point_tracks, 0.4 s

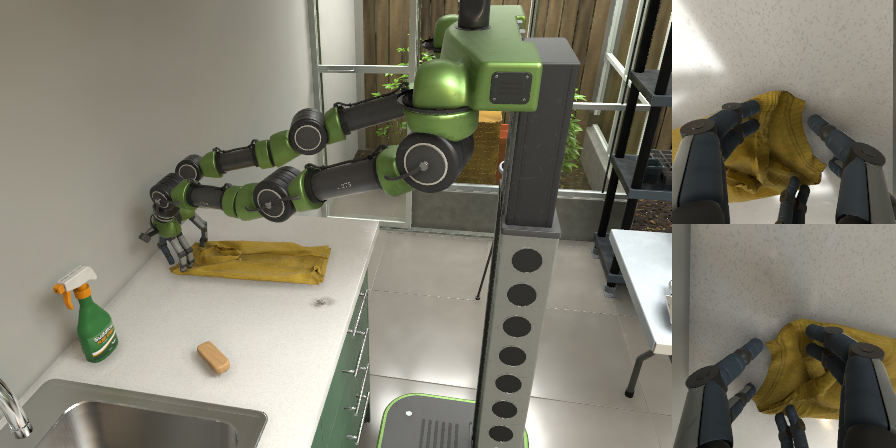R -428 57 1607, 16 84 51, 96 -24 10, 47, tips 0 -32 145, 12 32 147, -12 32 147. L -440 106 1520, 16 90 42, -76 -16 63, 53, tips 0 35 145, 12 -34 147, -12 -35 147. Base. Camera 994, -5 -87 -50
0: (176.9, 207.3, 1.546)
1: (178.4, 245.1, 1.604)
2: (200.9, 239.5, 1.611)
3: (0.000, -0.032, 0.145)
4: (0.012, 0.032, 0.147)
5: (-0.012, 0.032, 0.147)
10: (164.7, 222.6, 1.470)
11: (169.6, 258.6, 1.543)
12: (184.7, 263.9, 1.497)
13: (0.000, 0.035, 0.145)
14: (0.012, -0.034, 0.147)
15: (-0.012, -0.035, 0.147)
base: (0.000, 0.000, 0.000)

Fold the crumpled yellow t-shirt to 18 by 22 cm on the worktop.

0: (178.0, 208.8, 1.549)
1: (181.5, 246.0, 1.608)
2: (200.7, 241.0, 1.613)
3: (0.000, -0.026, 0.144)
4: (0.012, 0.026, 0.146)
5: (-0.012, 0.026, 0.146)
10: (165.1, 225.1, 1.475)
11: (173.1, 262.2, 1.538)
12: (182.4, 265.3, 1.509)
13: (0.000, 0.017, 0.141)
14: (0.012, -0.020, 0.144)
15: (-0.012, -0.020, 0.144)
